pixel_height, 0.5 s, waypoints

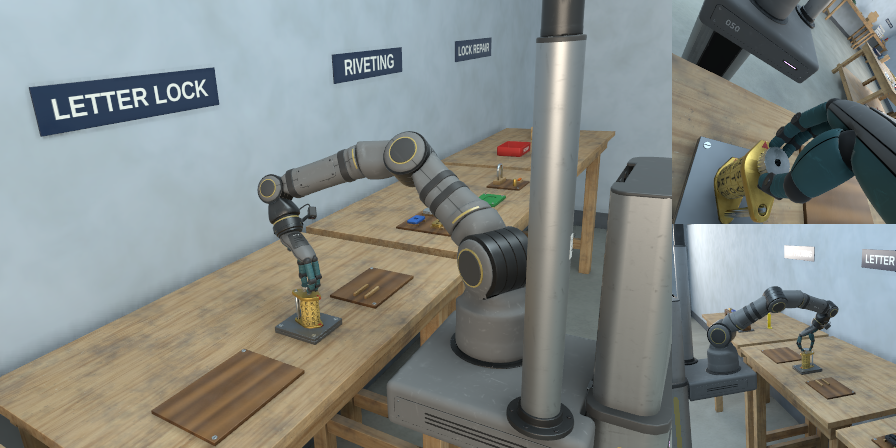R -93 488 1064, 0 100 0, 44 0 -90, 23, tips 12 20 104, 21 55 105, 6 57 105. Base. Camera 595, -2 32 95, 100 7 0

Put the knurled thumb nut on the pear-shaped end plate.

R308285105501612500486t502512497i498494499m500493498 B500500500
